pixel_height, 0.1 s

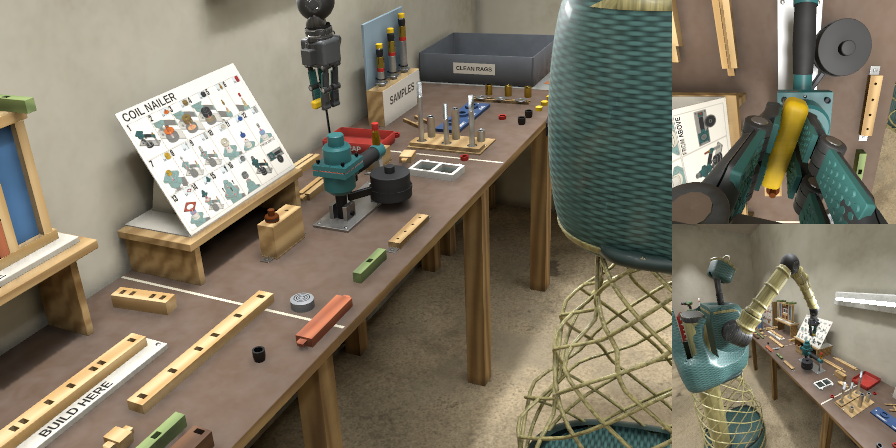R -74 548 1895, 1 100 0, 69 0 -72, 17. Base. Camera 845, -4 42 91, 100 9 0

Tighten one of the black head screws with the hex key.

R325097299499466501483 B500500500
